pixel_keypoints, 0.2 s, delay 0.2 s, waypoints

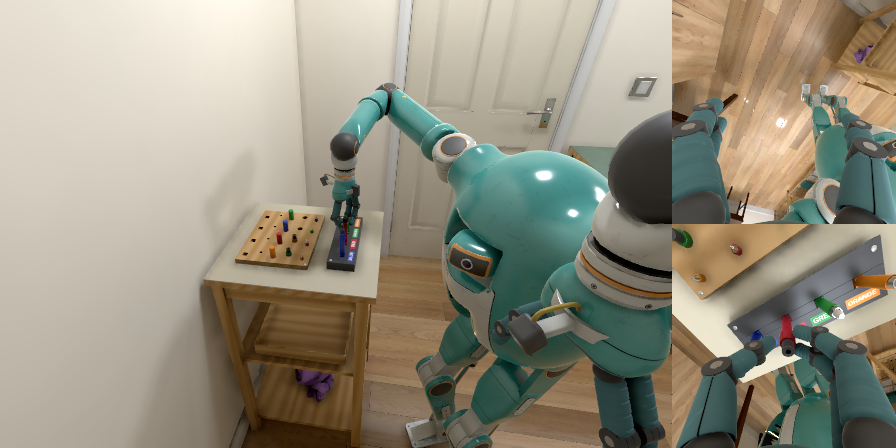R 26 -5 1029, 2 83 55, 57 -46 68, 18, tips 0 -18 145, 12 18 146, -12 17 146. L 206 163 333, 1 83 56, -26 -53 80, 126, tips 0 75 145, 12 -74 147, -12 -74 147. Base. Camera 1525, -1 -83 -55

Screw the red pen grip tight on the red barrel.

R508442499511500501507492499t500501500i500500500m500499500 L764621501 B500500500
